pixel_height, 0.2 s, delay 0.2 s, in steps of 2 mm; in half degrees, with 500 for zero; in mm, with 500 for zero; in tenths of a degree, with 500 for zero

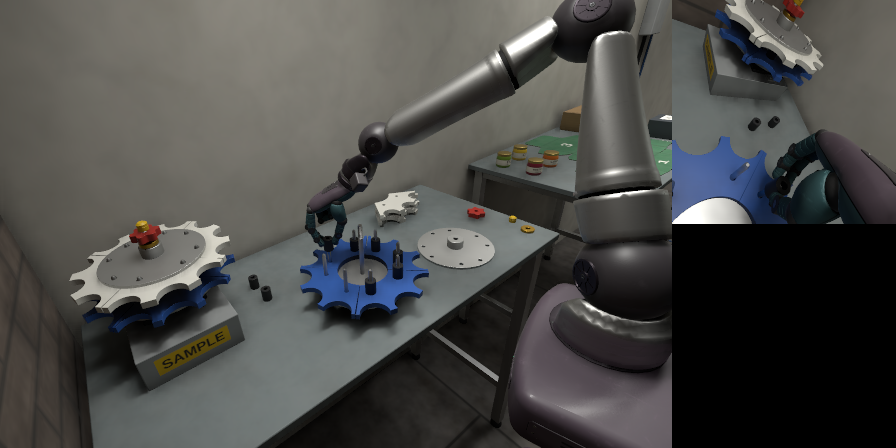R -50 402 665, 0 100 0, -99 0 16, 13, tips 15 33 124, 24 61 125, 5 62 125, -11 42 56, -22 42 51. Base. Camera 1374, -4 48 88, 100 8 0

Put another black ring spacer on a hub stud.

R329251470500500500487t501515495i499492498m500492497r500500500l500500500 B500500500
